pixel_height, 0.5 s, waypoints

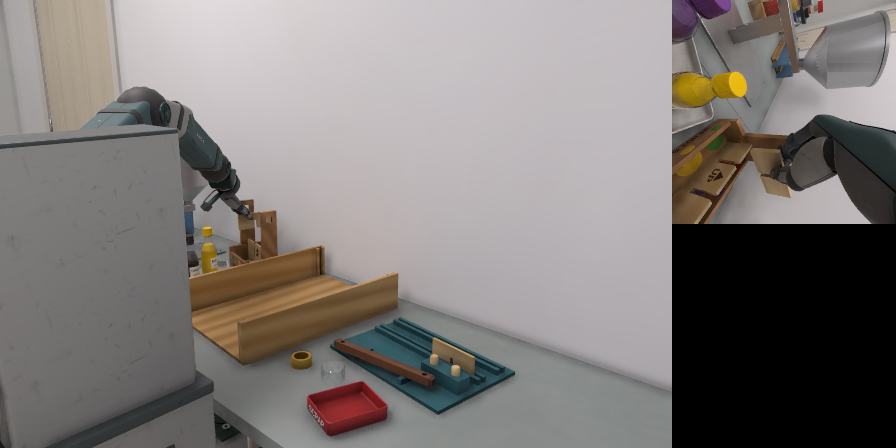R -252 396 1556, 55 77 33, -47 -4 88, 1, tips 14 38 124, 23 54 126, 7 54 125. Base. Camera 555, 0 26 97, 100 0 0

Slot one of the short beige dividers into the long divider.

R246226125500500500499t502516494i498491496m499492496 B500500500
